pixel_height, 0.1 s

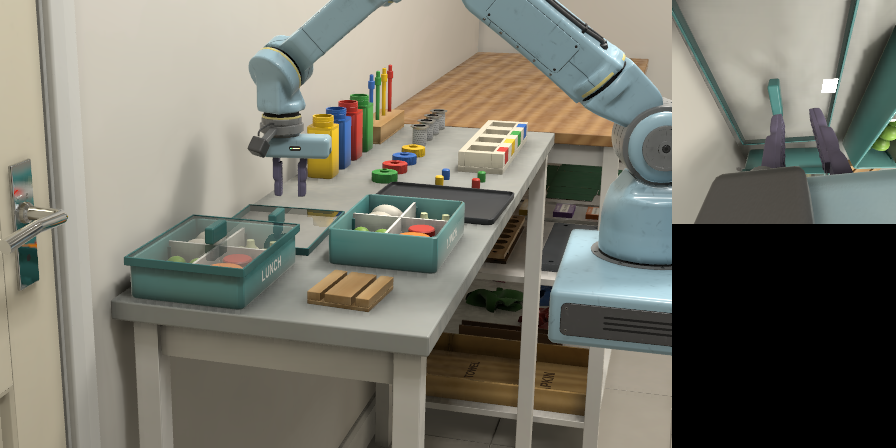R -85 441 1752, 0 100 -1, 99 0 -13, 26. Base. Camera 516, 0 28 96, 100 0 0

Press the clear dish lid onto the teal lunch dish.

R269189069500513500500 B500500500
